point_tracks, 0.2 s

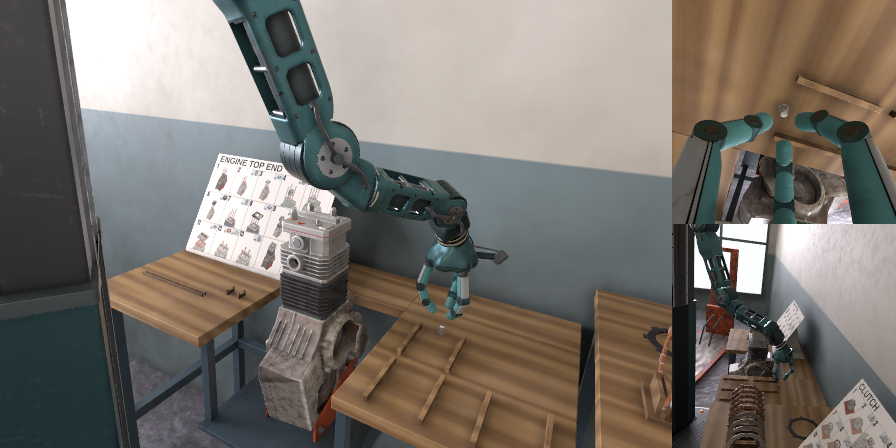R 220 168 865, -4 95 32, -64 22 -74, 28, tips 0 -23 152, 19 11 152, -19 11 152. Base. Camera 485, 4 -95 -32
0: (451.2, 251.2, 0.827)
1: (448.9, 301.9, 0.883)
2: (438.2, 310.4, 0.848)
3: (0.000, -0.023, 0.152)
4: (0.019, 0.011, 0.152)
5: (-0.019, 0.011, 0.152)
base: (0.000, 0.000, 0.000)

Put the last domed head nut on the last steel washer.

0: (451.0, 253.2, 0.829)
1: (448.7, 303.6, 0.884)
2: (437.9, 312.2, 0.849)
3: (0.000, -0.023, 0.153)
4: (0.019, 0.011, 0.153)
